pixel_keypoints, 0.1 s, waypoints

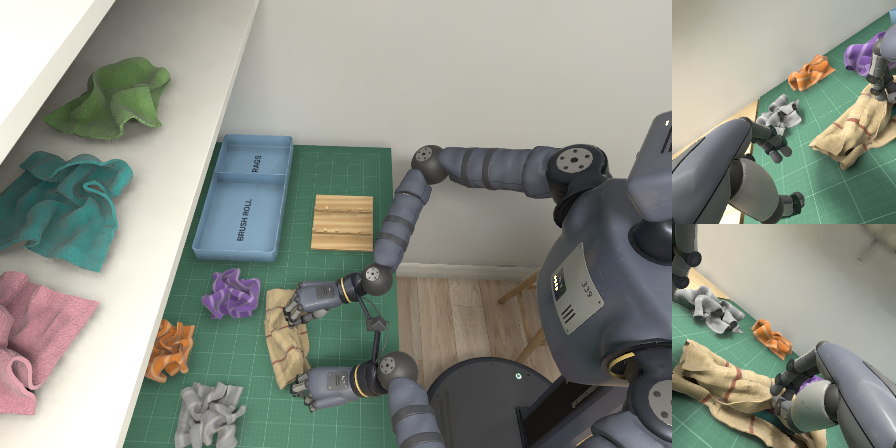R -96 229 1116, -53 60 60, -83 -22 -50, 0, tips 15 41 123, 24 53 125, 6 51 124, -10 42 57, -22 41 52. L -42 346 990, -26 55 79, 96 13 23, 43, tips 15 -18 125, 24 -76 125, 6 -76 125, -10 -40 66, -22 -39 60. Base. Camera 1840, 0 -63 -78

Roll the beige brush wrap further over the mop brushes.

R483604493461644493454642493t500503499i499498499m500500499r500499501l500500500 L494720500496747501463745499t500500500i500500500m500500500r500500500l500500500 B500500499
